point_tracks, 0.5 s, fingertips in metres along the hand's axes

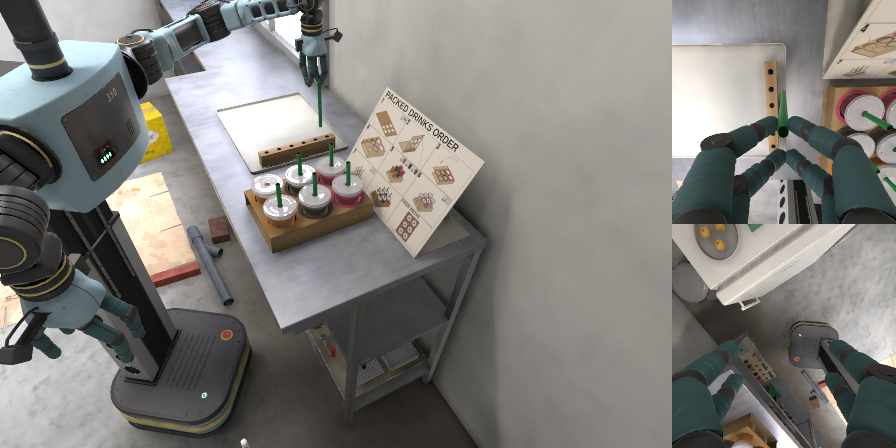R -334 162 558, -1 71 70, -100 -5 3, 84, tips 18 -50 132, 19 50 131, -19 50 131, -19 -50 131. L -66 -426 1189, 0 71 70, 44 64 -64, 6, tips 19 10 131, 19 -12 131, -19 -4 131, -19 8 131. Base. Camera 1698, 1 -71 -70
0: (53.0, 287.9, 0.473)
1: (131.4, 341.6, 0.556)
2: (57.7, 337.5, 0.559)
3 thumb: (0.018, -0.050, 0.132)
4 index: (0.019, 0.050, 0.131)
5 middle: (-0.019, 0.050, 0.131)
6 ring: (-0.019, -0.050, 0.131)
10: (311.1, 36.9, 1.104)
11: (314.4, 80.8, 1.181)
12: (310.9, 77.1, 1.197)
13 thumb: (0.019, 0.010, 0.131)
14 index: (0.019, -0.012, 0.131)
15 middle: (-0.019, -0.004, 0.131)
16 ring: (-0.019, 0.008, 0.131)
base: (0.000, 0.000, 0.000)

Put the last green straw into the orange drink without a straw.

0: (52.8, 288.0, 0.473)
1: (131.3, 341.6, 0.556)
2: (57.7, 337.6, 0.559)
5 middle: (-0.019, 0.050, 0.132)
10: (283.5, 54.4, 1.006)
11: (288.5, 100.6, 1.084)
12: (285.8, 97.3, 1.097)
13 thumb: (0.019, 0.007, 0.130)
14 index: (0.019, -0.006, 0.129)
15 middle: (-0.019, 0.001, 0.128)
16 ring: (-0.019, 0.003, 0.129)
